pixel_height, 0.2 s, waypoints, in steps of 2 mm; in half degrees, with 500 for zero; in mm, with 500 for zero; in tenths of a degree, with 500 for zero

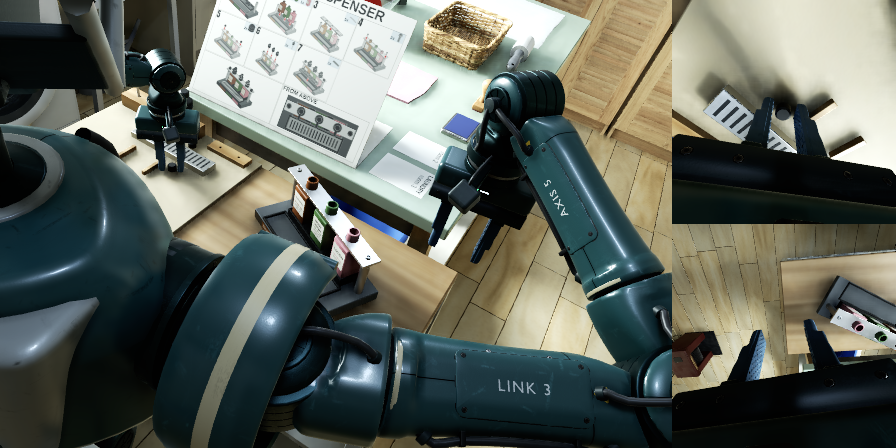R 233 460 471, 0 100 0, -92 0 38, 46. L -219 710 858, 1 100 1, -100 1 -7, 25. Base. Camera 1536, 11 69 72, 99 -16 0

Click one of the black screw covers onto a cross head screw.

R456243538 L170164412500500500475 B500500500
